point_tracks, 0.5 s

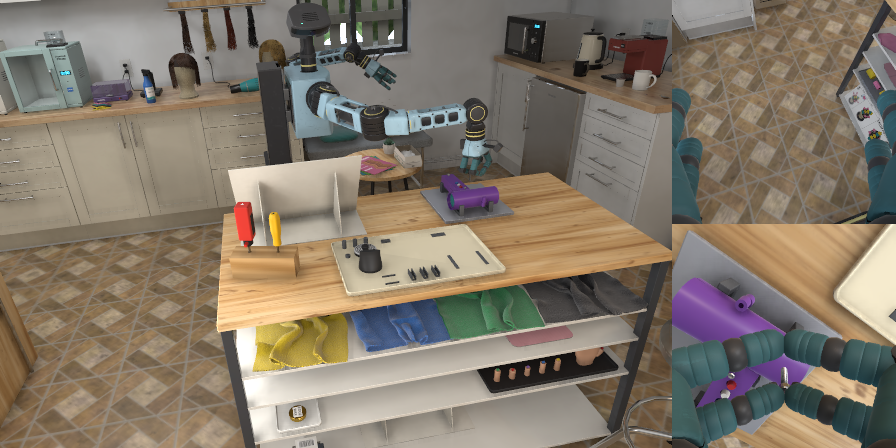R 459 -154 1601, 15 88 46, -70 42 -57, 0, tips 19 -7 109, 19 7 108, -19 8 108, -19 -8 108. L 256 -661 2272, 82 55 16, -14 47 -87, 112, tips 19 66 131, 19 -66 131, -19 -66 131, -19 66 131. Base. Camera 793, -6 -89 -46
0: (474.6, 141.0, 1.546)
1: (477.0, 174.8, 1.606)
2: (473.7, 177.1, 1.595)
3: (0.019, -0.007, 0.109)
4: (0.019, 0.007, 0.108)
5: (-0.019, 0.008, 0.108)
6: (-0.019, -0.008, 0.108)
10: (369.2, 65.0, 2.253)
11: (389.6, 83.5, 2.215)
12: (390.6, 77.6, 2.330)
13: (0.019, 0.066, 0.131)
14: (0.019, -0.066, 0.131)
15: (-0.019, -0.066, 0.131)
16: (-0.019, 0.066, 0.131)
base: (0.000, 0.000, 0.000)

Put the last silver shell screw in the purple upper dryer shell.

0: (486.1, 149.5, 1.594)
1: (492.0, 182.1, 1.647)
2: (491.5, 184.4, 1.631)
3: (0.019, -0.006, 0.108)
4: (0.019, 0.006, 0.108)
5: (-0.019, 0.007, 0.107)
6: (-0.019, -0.006, 0.107)
10: (369.1, 65.0, 2.253)
11: (389.5, 83.5, 2.215)
12: (390.6, 77.6, 2.330)
